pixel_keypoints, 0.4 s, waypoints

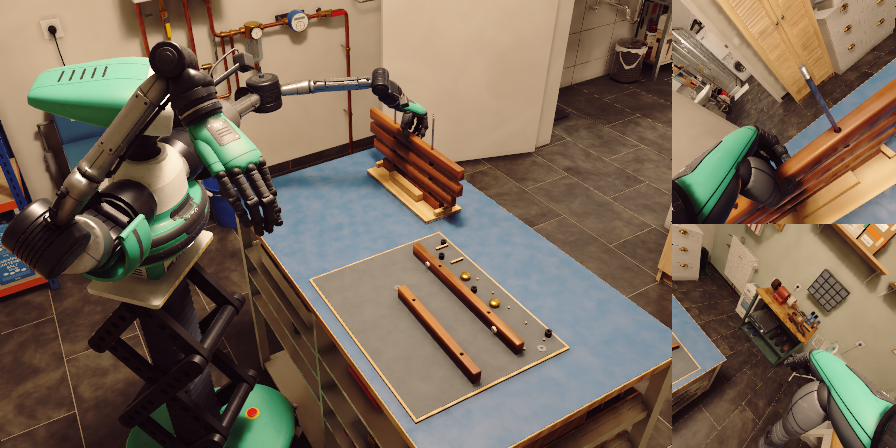R -128 -28 909, 4 81 59, 70 40 -60, 96, tips 15 -12 123, 21 106 124, 4 106 125, -13 107 122, -28 104 102. L 235 -261 1881, 5 81 58, -90 28 -32, 19, tips 14 -29 124, 21 -63 125, 5 -62 125, -13 -62 122, -27 -58 109. Base. Camera 1096, -5 -81 -58

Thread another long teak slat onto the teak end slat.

R401361499 L577315499570372499583366500t500504500i500495500m500494500r500494500l500493500 B500500500
